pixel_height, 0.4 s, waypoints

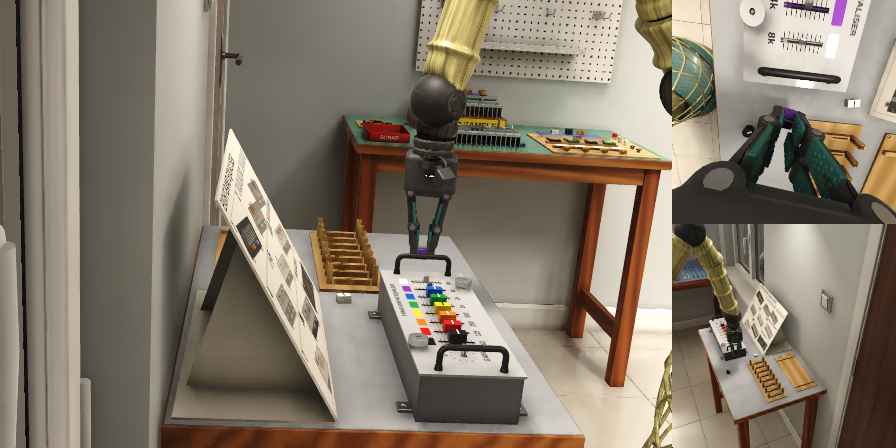R 171 428 1416, -1 100 -1, -100 0 10, 13. Camera 517, 2 28 96, 100 -7 0

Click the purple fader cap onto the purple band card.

R430228126495553495487
